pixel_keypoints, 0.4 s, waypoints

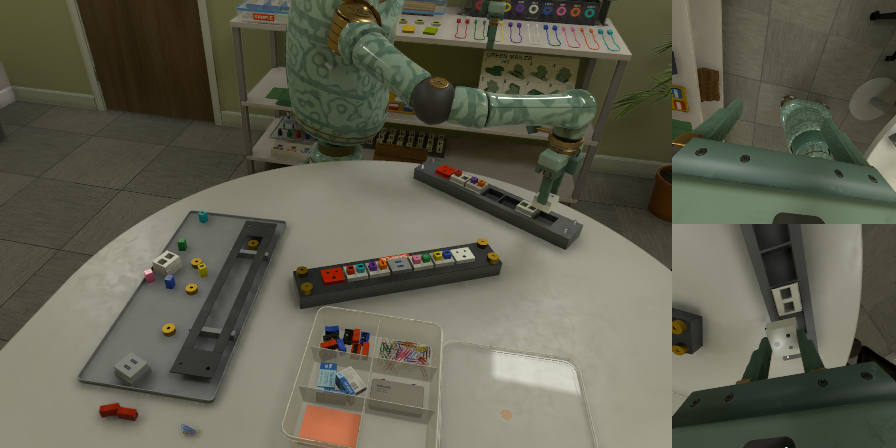R 485 -67 1185, -2 80 60, 71 -41 57, 36. L 497 -595 1666, -1 80 61, -24 59 -77, 110. Base. Camera 763, 1 -80 -61

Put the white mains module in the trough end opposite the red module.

R727395515708469517717457512 L660165500652233500652214500 B500500500
